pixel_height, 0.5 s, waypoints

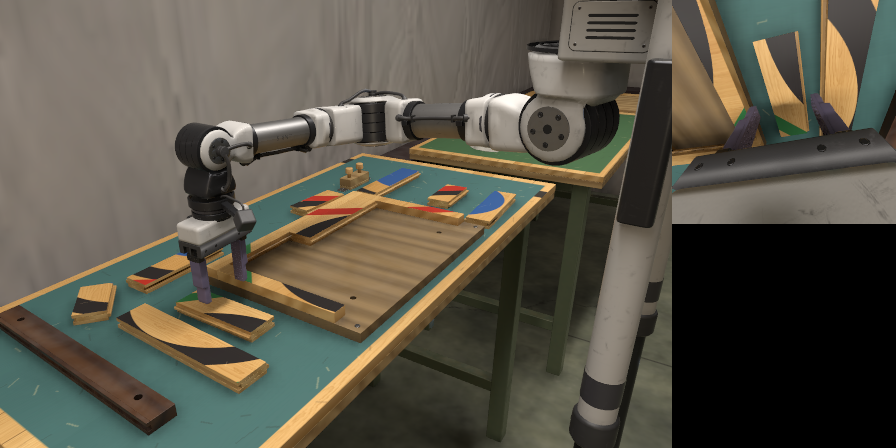R -193 422 771, 1 100 0, -54 1 -84, 72. Base. Camera 488, -1 39 92, 100 3 0

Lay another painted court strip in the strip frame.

R222311015500503501500
